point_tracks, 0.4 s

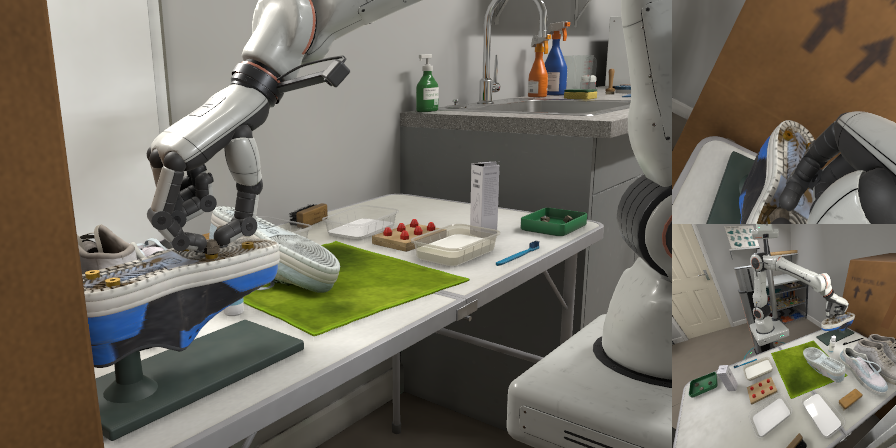R -149 30 771, 0 97 23, -82 13 -56, 2, tips 24 50 154, 26 82 157, 9 64 89, -14 61 79, -31 59 72. Base. Camera 1072, -3 -97 -24
0: (203.1, 146.7, 0.742)
1: (216.4, 247.5, 0.777)
2: (199.0, 250.4, 0.764)
3: (0.024, 0.050, 0.154)
4: (0.026, 0.082, 0.157)
5: (0.009, 0.064, 0.089)
6: (-0.014, 0.061, 0.079)
7: (-0.031, 0.059, 0.072)
base: (0.000, 0.000, 0.000)

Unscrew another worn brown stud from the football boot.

0: (199.9, 147.8, 0.742)
1: (211.2, 248.5, 0.777)
2: (202.2, 252.7, 0.759)
3: (0.026, 0.058, 0.151)
4: (0.027, 0.073, 0.152)
